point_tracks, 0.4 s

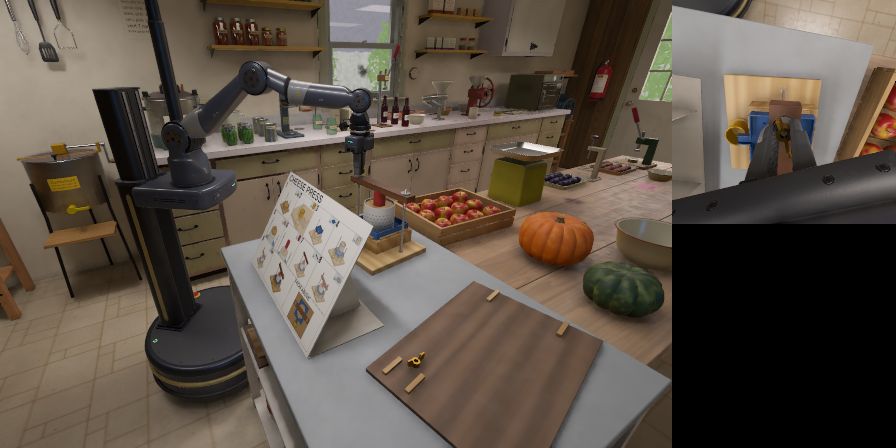R 79 -180 1080, 1 90 44, 57 -37 73, 16. Base. Camera 541, -1 -90 -43
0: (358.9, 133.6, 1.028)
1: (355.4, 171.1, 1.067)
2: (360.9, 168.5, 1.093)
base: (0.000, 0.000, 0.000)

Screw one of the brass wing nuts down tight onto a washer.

0: (359.0, 133.5, 1.026)
1: (353.9, 169.9, 1.078)
2: (362.7, 169.7, 1.079)
